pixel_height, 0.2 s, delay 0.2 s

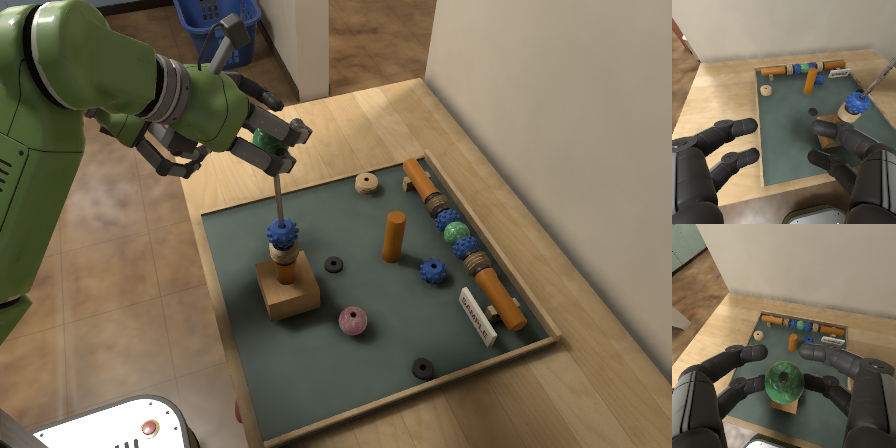R -56 393 477, 63 64 44, 58 -1 -82, 30, tips 18 -23 131, 18 23 131, -18 26 131, -18 -25 131. L -187 512 594, 79 61 13, 16 0 -99, 53, tips 18 34 134, 18 -35 134, -18 -34 134, -18 34 134. Base. Camera 731, 1 76 65, 100 -1 0

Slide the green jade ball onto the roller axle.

R285138326501500500499t500500500i500500500m500483493r500515494 L204142219500500500501t500500500i500500500m500500500r500500500
